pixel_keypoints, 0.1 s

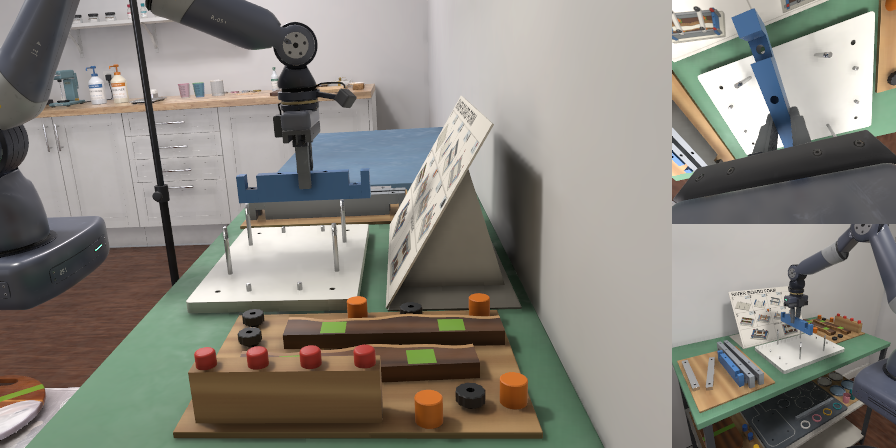R -51 -76 1052, 7 96 29, -11 29 -95, 20. Base. Camera 379, -7 -96 -28

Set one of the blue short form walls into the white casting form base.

R453334456460441449459446466 B500500500
